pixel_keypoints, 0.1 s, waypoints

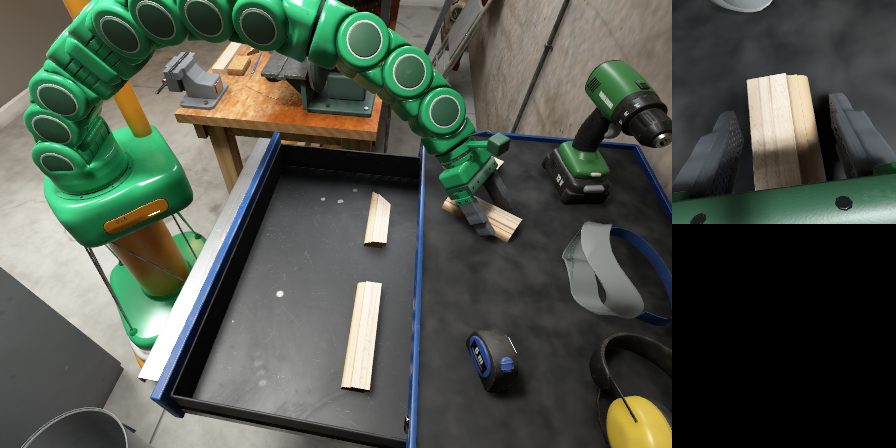R 285 -13 672, 56 80 21, -65 58 -49, 68. Camera 651, -2 -65 -76

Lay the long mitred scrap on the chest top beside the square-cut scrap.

R596356515644428485612461495
